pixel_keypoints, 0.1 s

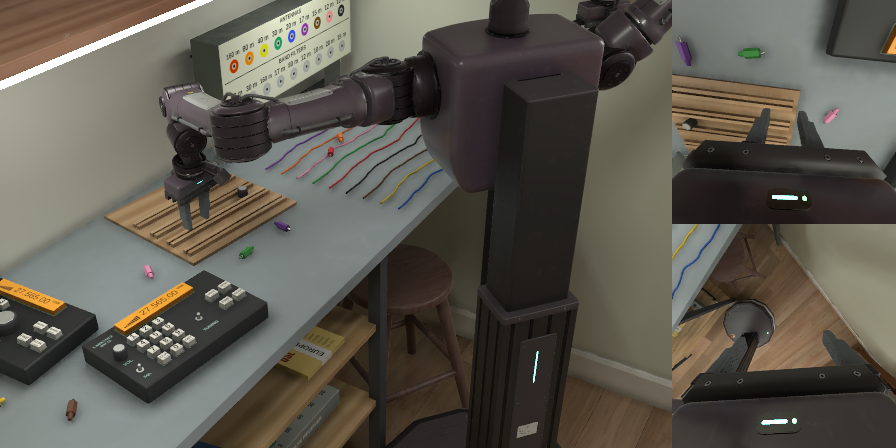R 603 -393 1930, 3 85 53, 95 -19 25, 110. L -298 -12 1781, -2 78 63, -63 48 -61, 39. Base. Camera 1038, -3 -85 -53

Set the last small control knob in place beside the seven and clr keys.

R766168500 L367400533362478531381459530 B500500500
